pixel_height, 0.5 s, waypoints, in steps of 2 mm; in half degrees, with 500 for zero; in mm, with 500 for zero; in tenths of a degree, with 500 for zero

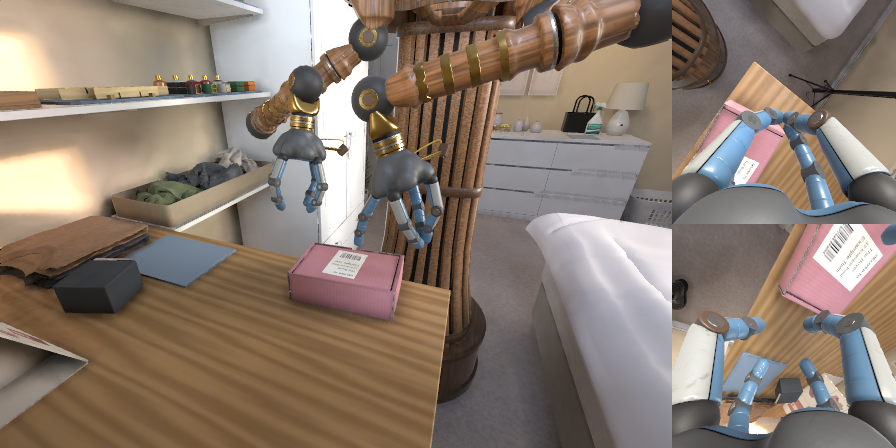R -108 285 747, -13 97 -20, -54 -24 -81, 80, tips 0 -50 179, 50 0 179, 0 50 179, -49 0 179. L 168 294 566, 35 92 -18, 81 -40 -43, 131, tips 0 10 179, 13 -1 181, 0 -140 160, -13 0 181. Base. Camera 1235, 0 42 91, 100 1 0

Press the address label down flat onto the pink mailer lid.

R294201475500500500499t500500500i500500500m500500501r500500500 L445228482500500500448t500539500i537501498m500591519r463500499 B500500500
